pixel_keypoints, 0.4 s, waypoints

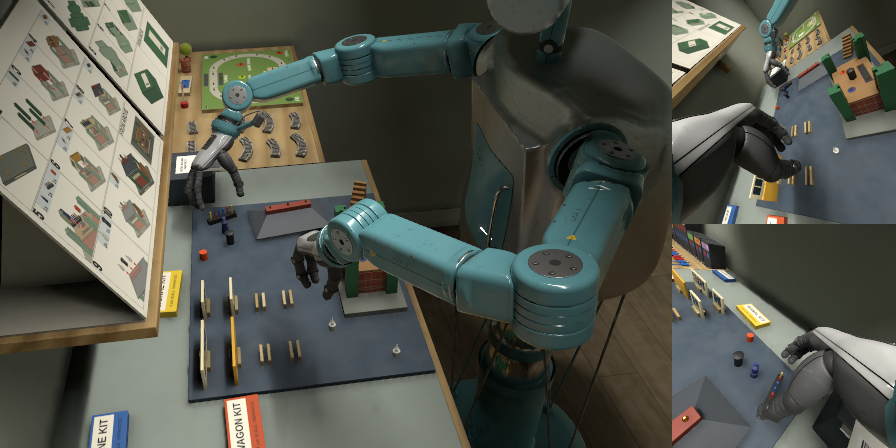R -253 -57 1499, 23 94 27, -85 33 -42, 78, tips 15 0 124, 21 93 126, 4 93 126. L -27 100 1129, -3 78 63, 62 51 -59, 25, tips 15 -27 124, 22 -67 125, 5 -67 126. Base. Camera 915, -1 -80 -60

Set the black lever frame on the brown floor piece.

R369384505402454503363473506t500500500i500499500m500499500 L484505500492602499473577501t500500500i500500500m500500500
